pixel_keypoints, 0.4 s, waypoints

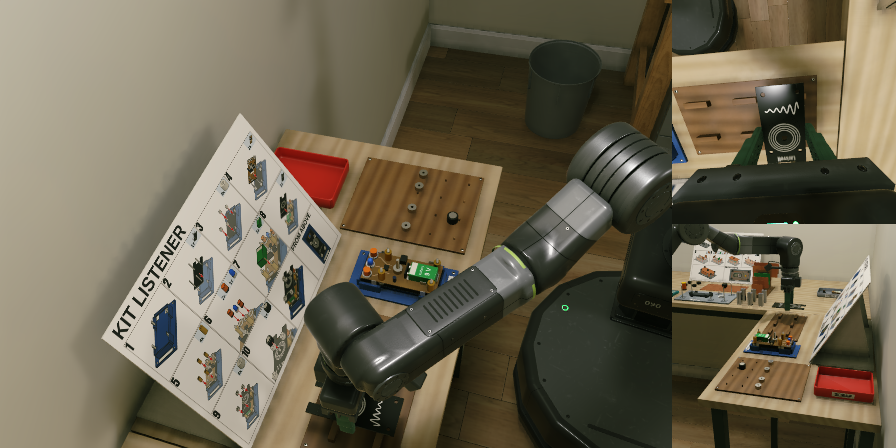R 26 255 988, 8 62 78, -31 76 -58, 57. Camera 995, -8 -62 -78

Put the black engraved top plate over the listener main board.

R544556588552597576540651585
